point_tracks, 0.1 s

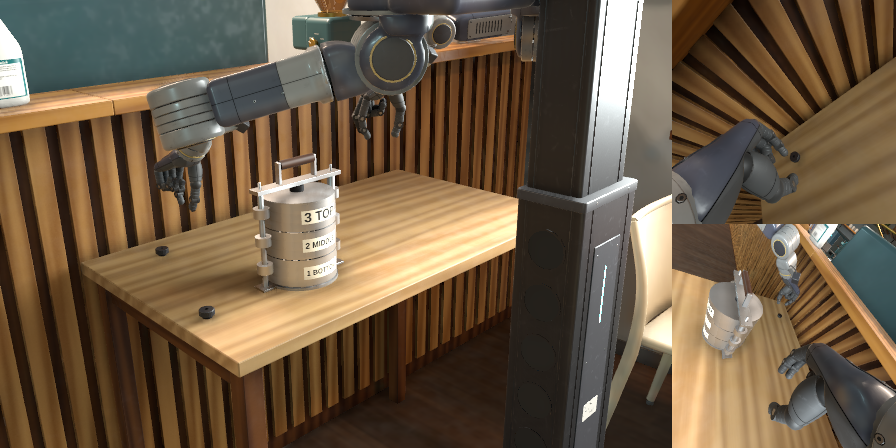R 96 -197 1503, 2 94 35, -100 4 -3, 44, tips 15 17 124, 23 76 125, 6 76 125, -10 40 66, -21 39 60. L -311 -46 1464, -2 92 39, 68 30 -67, 17, tips 16 -24 124, 16 -67 124, 6 -43 73, -10 -41 65, -22 -39 58. Base. Camera 579, -2 -94 -34
0: (379.7, 73.8, 1.461)
1: (394.8, 130.2, 1.504)
2: (364.9, 131.2, 1.502)
3: (0.015, 0.017, 0.124)
4: (0.023, 0.076, 0.125)
5: (0.006, 0.076, 0.125)
6: (-0.010, 0.040, 0.066)
7: (-0.021, 0.039, 0.060)
10: (181.3, 145.0, 1.417)
11: (189.7, 203.3, 1.451)
12: (180.2, 198.4, 1.476)
13: (0.016, -0.024, 0.124)
14: (0.016, -0.067, 0.124)
15: (0.006, -0.043, 0.073)
16: (-0.010, -0.041, 0.065)
17: (-0.022, -0.039, 0.058)
base: (0.000, 0.000, 0.000)

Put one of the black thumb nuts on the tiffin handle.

0: (379.7, 73.9, 1.461)
1: (394.7, 130.3, 1.504)
2: (364.9, 131.3, 1.502)
4: (0.024, 0.077, 0.125)
10: (164.7, 160.1, 1.443)
11: (173.3, 217.3, 1.478)
12: (162.2, 210.4, 1.507)
13: (0.015, -0.019, 0.125)
14: (0.015, -0.075, 0.125)
15: (0.006, -0.043, 0.074)
16: (-0.010, -0.041, 0.066)
17: (-0.021, -0.039, 0.060)
